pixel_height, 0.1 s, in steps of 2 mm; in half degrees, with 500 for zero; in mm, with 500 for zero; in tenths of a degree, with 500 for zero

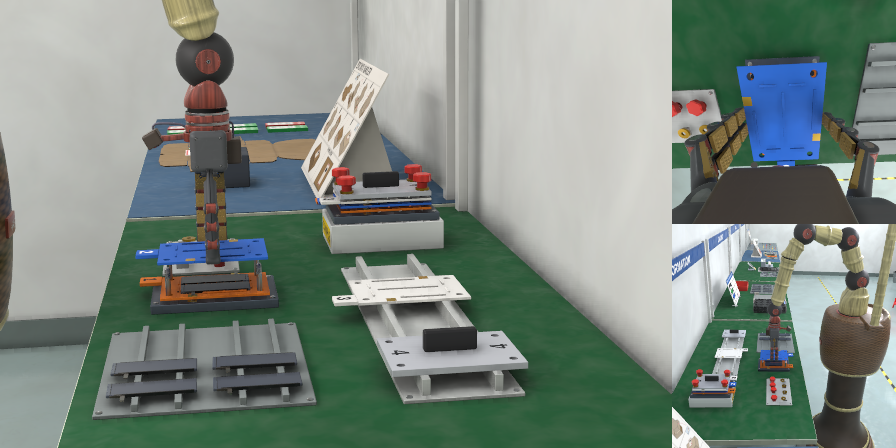R -192 399 1609, -1 100 0, 12 0 -99, 115. Base. Camera 1277, -1 22 97, 100 2 0

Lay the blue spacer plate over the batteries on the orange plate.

R212249437500500500490 B500500500
